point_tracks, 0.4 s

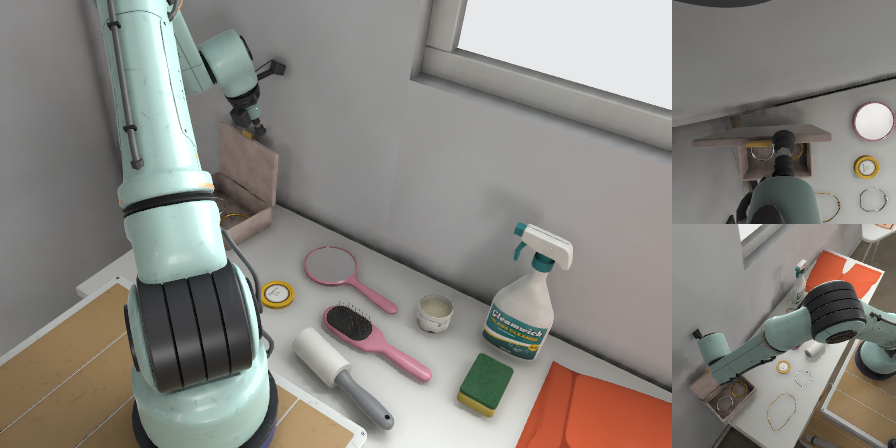R -160 -196 1164, 20 55 81, 83 35 -44, 40. Camera 814, 6 -77 -64
0: (240.6, 88.3, 1.067)
1: (248.9, 126.8, 1.177)
2: (270.7, 134.5, 1.151)

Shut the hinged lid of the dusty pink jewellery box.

0: (243.0, 106.9, 1.094)
1: (252.0, 141.7, 1.206)
2: (273.4, 149.6, 1.180)
